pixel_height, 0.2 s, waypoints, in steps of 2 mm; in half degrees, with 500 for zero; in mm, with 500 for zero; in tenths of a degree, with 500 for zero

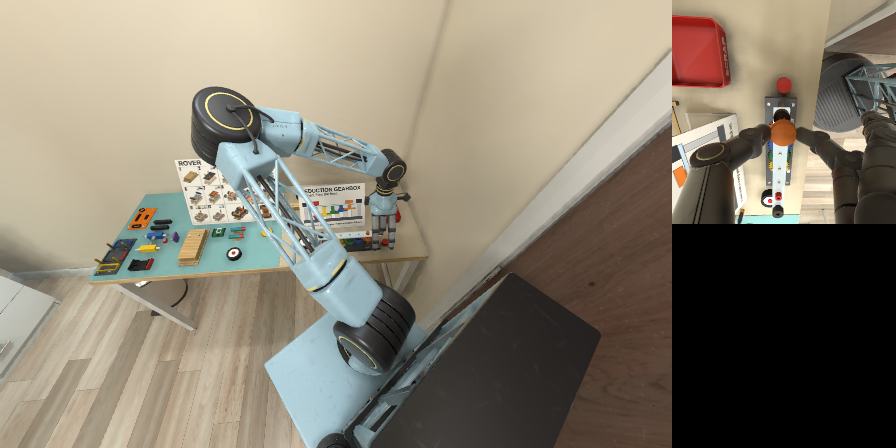R 168 697 578, 0 100 -4, 8 -4 -100, 29, tips 0 -28 175, 30 106 171, 0 24 177, -30 106 171. Base. Camera 1628, 0 77 64, 100 0 0

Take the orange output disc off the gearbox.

R388226460500500500485t500520493i500493504m500471488r500493504 B500500500
